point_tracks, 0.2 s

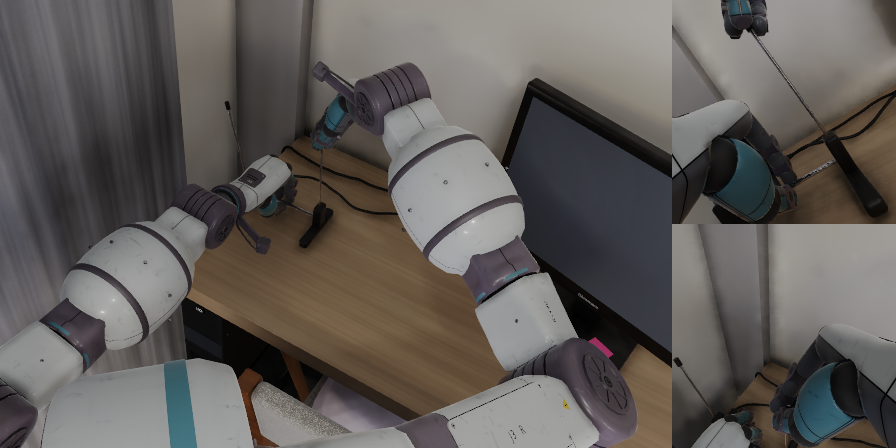R -23 -145 1170, -53 50 68, 30 -64 70, 0, tips 21 49 153, 31 63 155, 5 68 154. L -101 -45 1313, 17 28 95, -43 88 -18, 1, tips 22 -46 153, 30 -67 155, 7 -68 154. Camera 944, 9 -70 -71
0: (361.0, 91.8, 1.088)
1: (319.2, 140.1, 1.163)
2: (323.0, 133.4, 1.177)
3: (0.021, 0.049, 0.153)
4: (0.031, 0.063, 0.155)
5: (0.005, 0.068, 0.154)
10: (264.3, 177.5, 1.200)
11: (278.7, 203.9, 1.311)
12: (283.7, 194.1, 1.315)
13: (0.022, -0.046, 0.153)
14: (0.030, -0.067, 0.155)
15: (0.007, -0.068, 0.154)

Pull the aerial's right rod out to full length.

0: (361.4, 90.5, 1.086)
1: (319.4, 138.8, 1.161)
2: (323.2, 132.2, 1.175)
3: (0.023, 0.063, 0.149)
4: (0.030, 0.053, 0.151)
5: (0.006, 0.064, 0.153)
10: (264.0, 177.8, 1.200)
11: (278.5, 204.0, 1.312)
12: (283.3, 194.6, 1.315)
13: (0.023, -0.060, 0.149)
14: (0.030, -0.057, 0.151)
15: (0.006, -0.064, 0.152)
